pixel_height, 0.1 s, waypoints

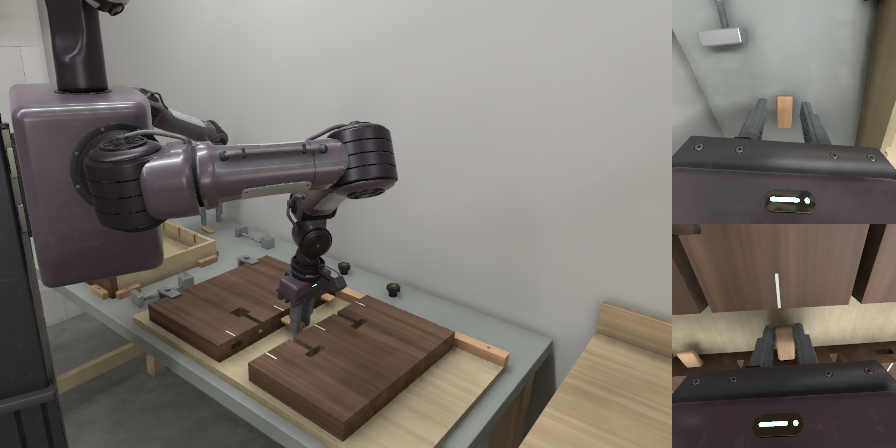R -59 600 982, -11 99 9, -63 0 -78, 23. L -382 601 1589, 0 100 0, -79 0 -61, 40. Base. Camera 630, 1 35 93, 100 -3 0

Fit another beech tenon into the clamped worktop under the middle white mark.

R294318032500501500491 L210219029500501500500 B500500500
